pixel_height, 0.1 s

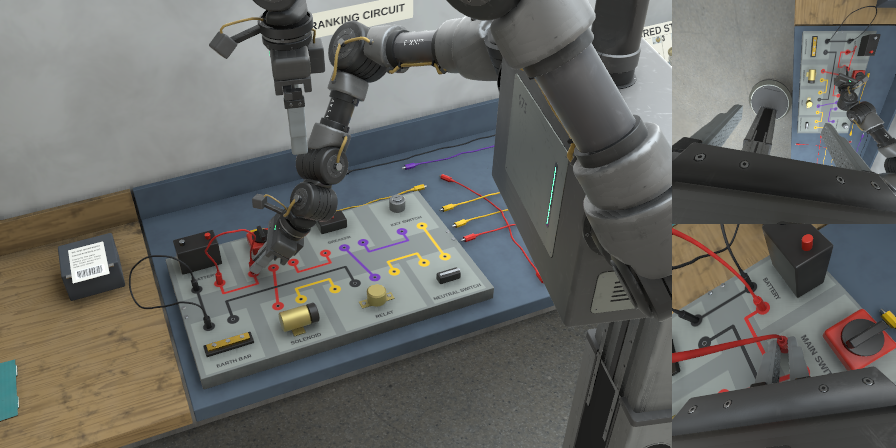R -227 1078 1208, -64 77 -1, -1 0 100, 13. L -85 545 903, 0 100 0, -12 0 99, 110. Base. Camera 1135, -3 63 78, 100 5 0

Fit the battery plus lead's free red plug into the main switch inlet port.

R256266051500500499487 L293121590500500500500
